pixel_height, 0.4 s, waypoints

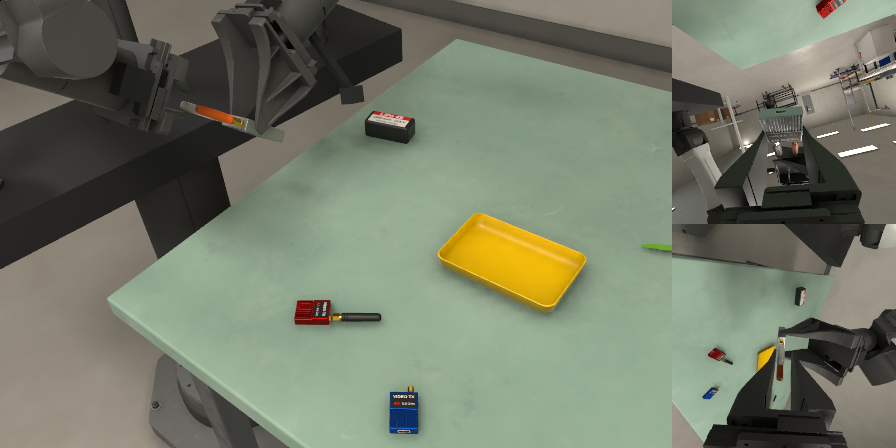R -198 335 599, 62 64 45, 37 -74 56, 20. L -133 382 623, -60 36 -71, 70 -20 -69, 45. Camera 566, -6 66 75, 100 9 0

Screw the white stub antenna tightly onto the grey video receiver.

R182109222442440459500 L250120184500500500490
